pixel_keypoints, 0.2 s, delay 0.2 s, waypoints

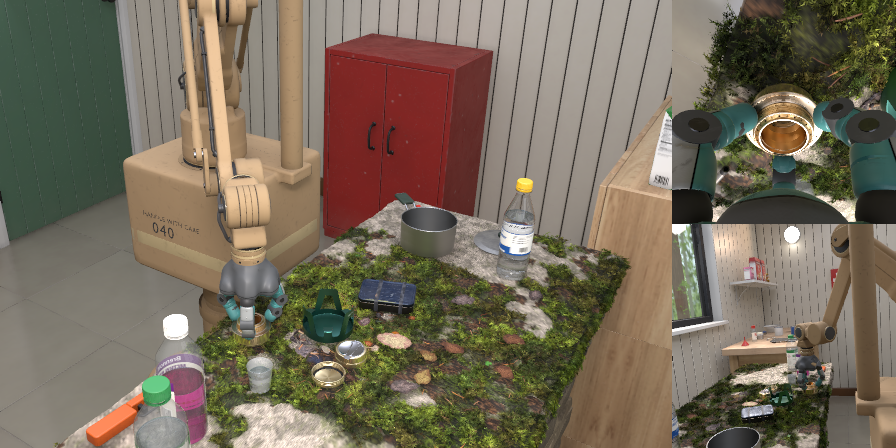R -152 166 1244, -2 90 44, 87 23 -44, 53, tips 0 -35 120, 32 19 121, -33 19 121. Camera 1550, 2 -89 -45

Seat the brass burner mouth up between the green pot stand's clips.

R412550501402631498429645503t500505498i493495497m507496497
